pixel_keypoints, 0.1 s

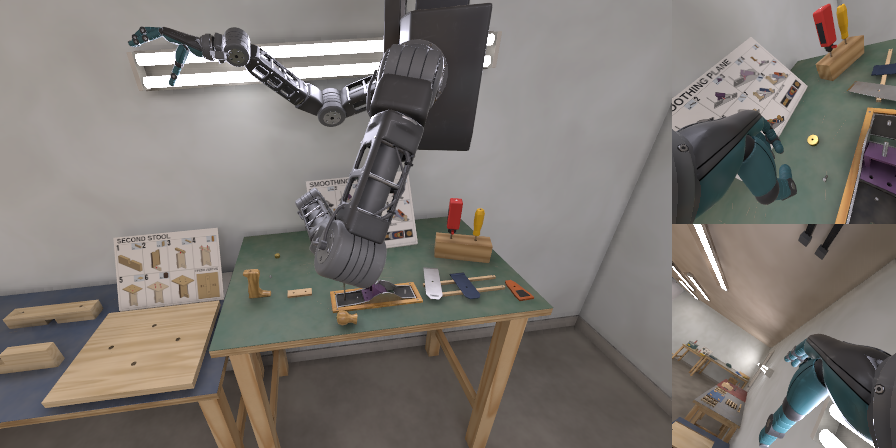R -485 -429 811, -78 59 20, -61 -66 -44, 96, tips 15 -12 123, 21 106 124, 4 106 125, -13 107 122. L 18 78 1003, 9 90 44, -50 42 -76, 10, tips 17 -29 106, 18 -65 108, 6 -43 74, -10 -41 66. Base. Camera 680, -5 -88 -47

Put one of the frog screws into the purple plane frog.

R349211500t500500500i500500500m500500500r500500500 L503491505503541511507538500t500500500i500500500m500500501r500500500 B500500500
